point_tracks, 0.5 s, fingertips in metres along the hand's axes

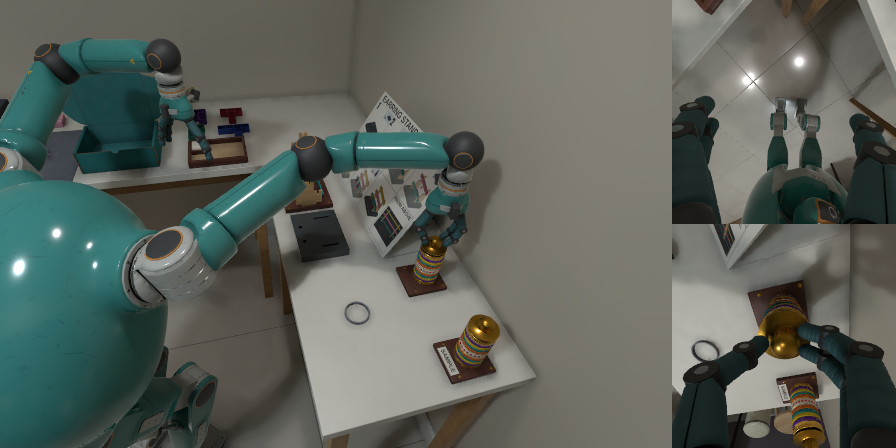R 229 33 871, -4 72 69, 99 -4 11, 29, tips 0 -24 145, 12 22 146, -12 22 147. L -398 -205 1010, -6 73 69, 89 34 -29, 126, tips 0 75 145, 12 -74 147, -12 -74 147. Base. Camera 758, 6 -72 -69
0: (447.7, 197.3, 0.788)
1: (424.5, 238.0, 0.868)
2: (445.0, 237.1, 0.873)
3 thumb: (0.000, -0.024, 0.145)
4 index: (0.012, 0.022, 0.146)
5 middle: (-0.012, 0.022, 0.147)
10: (174.8, 103.4, 0.928)
11: (207.1, 153.8, 0.989)
12: (164.4, 138.2, 1.032)
13 thumb: (0.000, 0.075, 0.145)
14 index: (0.012, -0.074, 0.147)
15 middle: (-0.012, -0.074, 0.147)
base: (0.000, 0.000, 0.000)

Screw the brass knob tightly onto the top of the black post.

0: (449.1, 198.4, 0.785)
1: (433.3, 245.9, 0.852)
2: (437.4, 231.2, 0.886)
3 thumb: (0.000, -0.025, 0.145)
4 index: (0.012, 0.023, 0.146)
5 middle: (-0.012, 0.023, 0.147)
10: (174.7, 103.3, 0.928)
11: (207.0, 153.8, 0.989)
12: (164.3, 138.1, 1.031)
